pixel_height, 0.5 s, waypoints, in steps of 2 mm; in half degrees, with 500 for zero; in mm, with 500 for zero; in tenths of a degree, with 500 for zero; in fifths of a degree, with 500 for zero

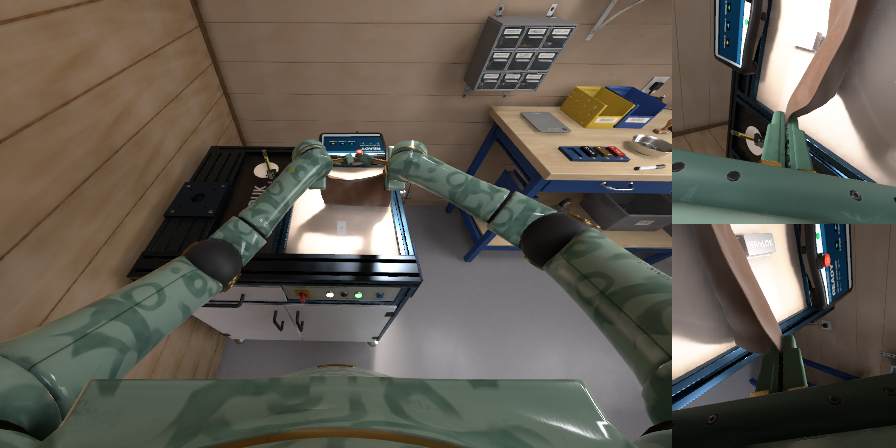R 159 450 560, 0 71 70, 1 -70 71, 2. L -51 453 564, 1 72 70, -1 70 -72, 2. Base. Head 0 51. Camera 1530, 0 78 62, 100 0 0

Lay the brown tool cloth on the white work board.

R384223484480500501499 L319223483480500501498 B500500500
